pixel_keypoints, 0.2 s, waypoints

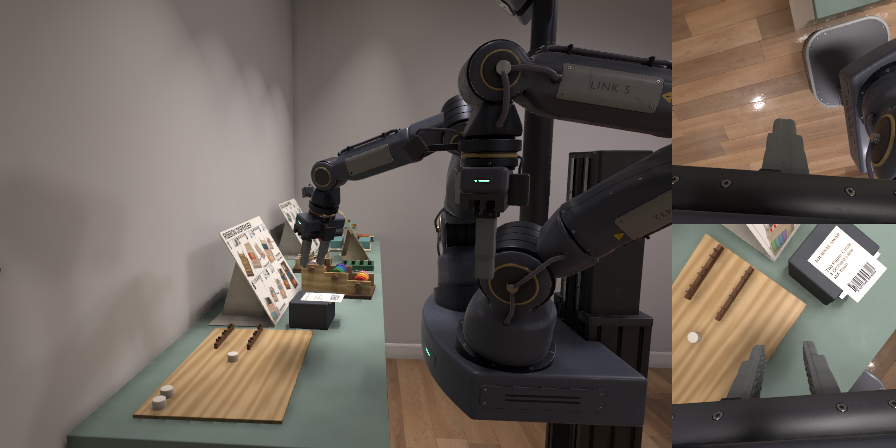R -57 88 1081, -20 89 40, 82 -7 57, 36. L 179 53 539, 1 99 13, 42 -12 90, 0. Base. Camera 444, 0 -99 -13

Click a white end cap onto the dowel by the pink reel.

R485486499467555501484552497 L650415500648561503646567496 B500500500
